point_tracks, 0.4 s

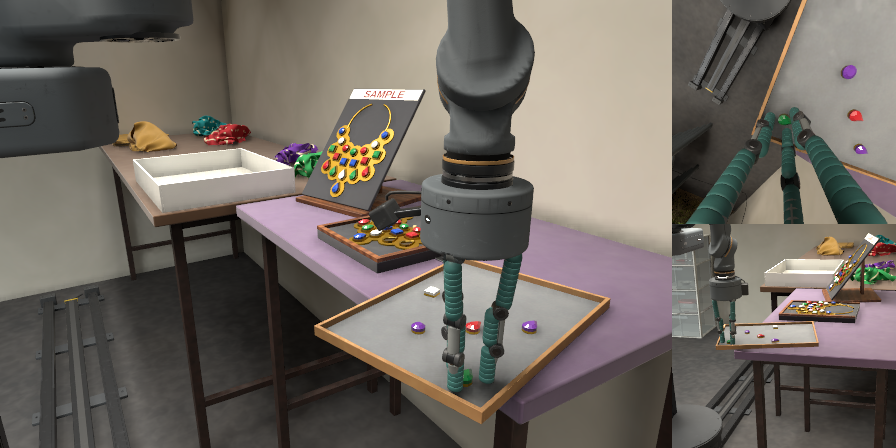R 135 150 519, 3 95 30, -33 -27 90, 28. Camera 325, -3 -95 -30
0: (470.8, 259.4, 0.483)
1: (478.0, 379.1, 0.497)
2: (451.9, 354.7, 0.540)

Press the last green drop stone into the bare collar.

0: (470.8, 259.1, 0.483)
1: (472.7, 373.9, 0.505)
2: (456.6, 358.8, 0.532)
